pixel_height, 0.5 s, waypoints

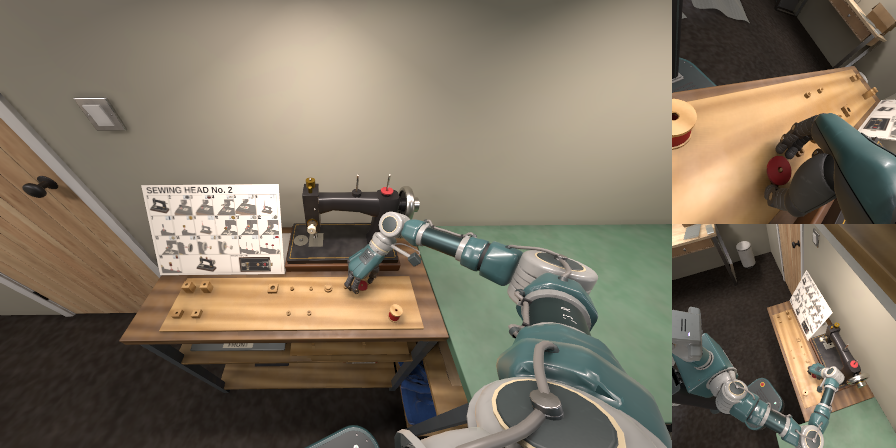R 82 625 376, 1 100 1, -86 1 -51, 40, tips 15 19 124, 23 73 126, 6 75 126, -10 40 66, -22 39 60. Base. Head -21 44. Camera 653, 0 69 72, 100 0 0

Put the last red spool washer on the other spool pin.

R362284026500500500474t500509500i500492499m500491499r500500500l500500500 B501500500
